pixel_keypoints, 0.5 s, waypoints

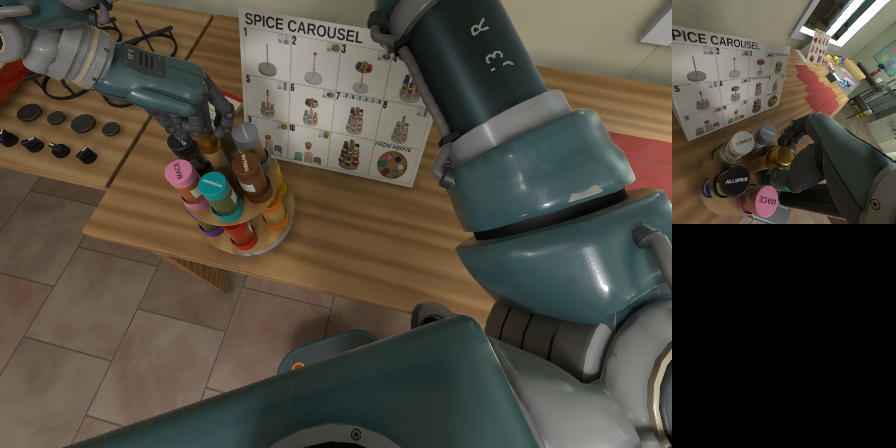R -194 -137 443, -1 41 91, 97 -21 11, 35, tips 14 22 125, 24 72 125, 6 71 125, -10 43 56, -22 42 51. Base. Head -17 66. Camera 643, 0 -41 -91

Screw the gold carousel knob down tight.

R321242498352381478375335517t500496500i500502500m501505500r500498506l501497508 B500500500 E501500
